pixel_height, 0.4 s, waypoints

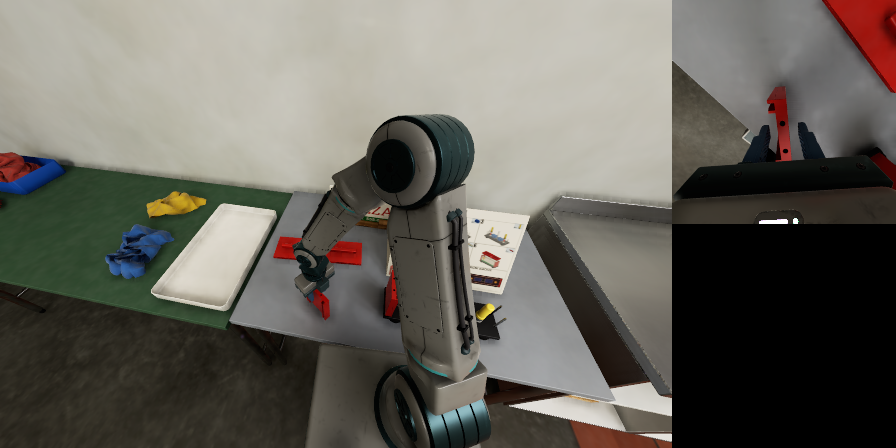R -60 667 330, 0 100 0, 74 0 68, 40. Base. Camera 782, 0 73 69, 100 0 0

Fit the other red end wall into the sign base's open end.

R316292107500500500500 B500500500
